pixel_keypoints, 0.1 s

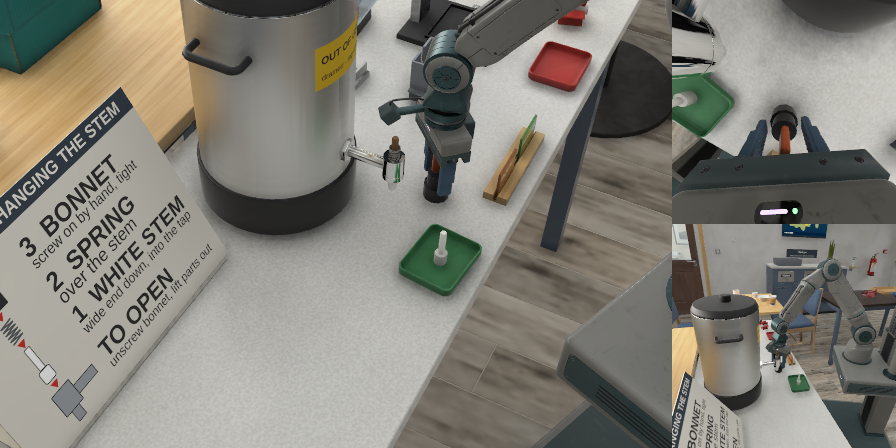R 160 -76 1519, -1 68 74, -29 -71 65, 48. Camera 1105, 1 -68 -73

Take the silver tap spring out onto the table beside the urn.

R607336497608444497593401497
